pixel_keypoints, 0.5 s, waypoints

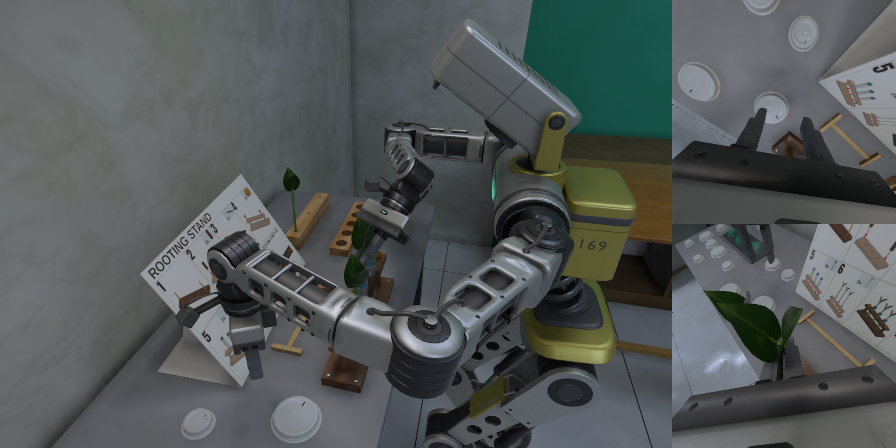R 49 74 889, -55 83 -9, -68 -39 62, 5. L -136 226 736, 4 85 52, -21 -50 84, 48. Base. Camera 722, -4 -85 -52

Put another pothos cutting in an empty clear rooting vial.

R555502520529579518518569522 L408618500418677500420722500 B500500500
